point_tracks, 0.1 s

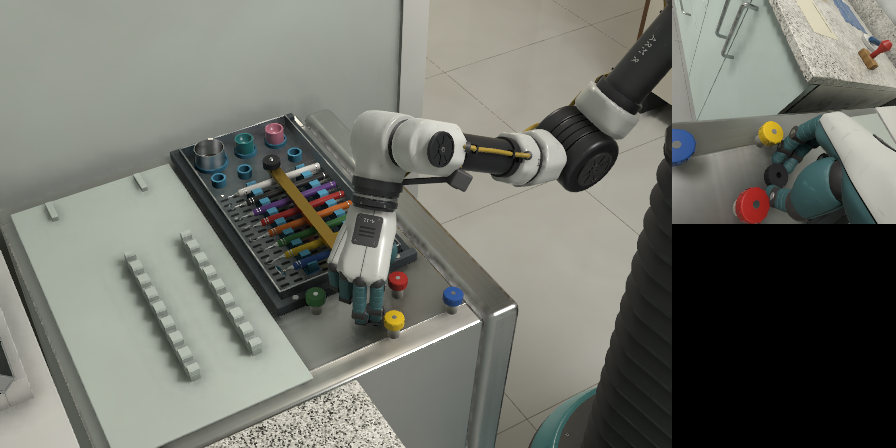R 50 109 1207, 1 75 66, -28 64 -72, 21, tips 15 28 125, 24 65 125, 6 63 126, -9 40 66, -22 39 59. Base. Camera 901, -1 -75 -67
0: (373.9, 238.6, 1.127)
1: (376.2, 294.5, 1.221)
2: (368.6, 316.1, 1.192)
3: (0.015, 0.028, 0.125)
4: (0.024, 0.065, 0.125)
5: (0.006, 0.063, 0.126)
6: (-0.009, 0.040, 0.066)
7: (-0.022, 0.039, 0.059)
base: (0.000, 0.000, 0.000)

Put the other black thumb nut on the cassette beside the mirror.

0: (373.9, 239.8, 1.128)
1: (374.7, 299.7, 1.217)
2: (370.1, 312.9, 1.199)
3: (0.015, 0.031, 0.124)
4: (0.024, 0.062, 0.126)
5: (0.006, 0.062, 0.125)
7: (-0.021, 0.039, 0.059)
